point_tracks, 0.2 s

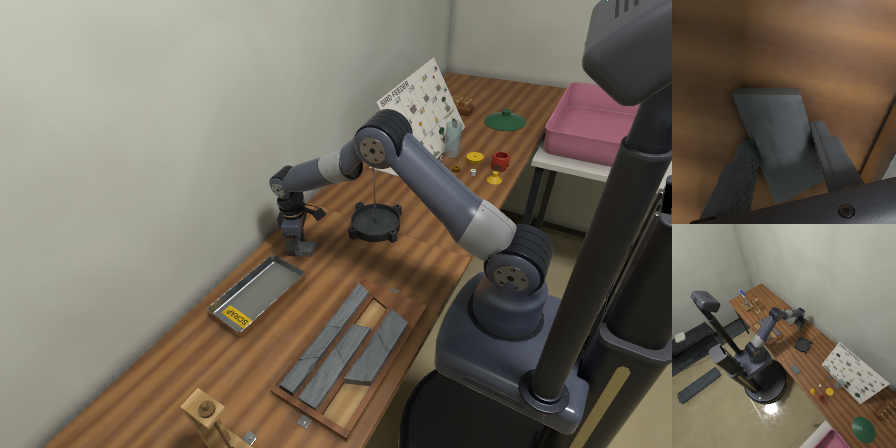R -106 62 1250, 10 76 64, -12 65 -75, 44. Base. Camera 866, -10 -76 -64
0: (292.1, 212.4, 1.174)
1: (300.9, 237.0, 1.274)
2: (296.8, 252.0, 1.226)
base: (0.000, 0.000, 0.000)

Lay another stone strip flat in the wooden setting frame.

0: (291.7, 210.8, 1.170)
1: (300.2, 236.7, 1.267)
2: (296.7, 249.4, 1.226)
